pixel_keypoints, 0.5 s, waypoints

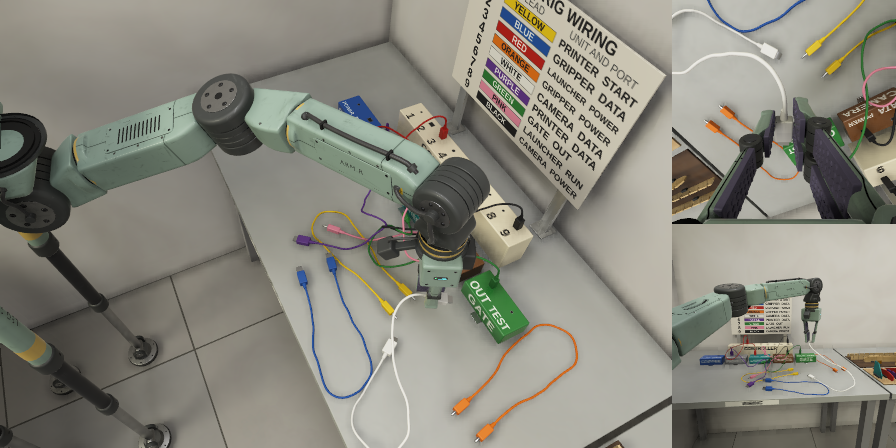R 150 107 794, 6 57 82, 8 -82 57, 17. Base. Camera 896, 0 -57 -82

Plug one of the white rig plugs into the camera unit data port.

R612488503588548520598539501 B500500500
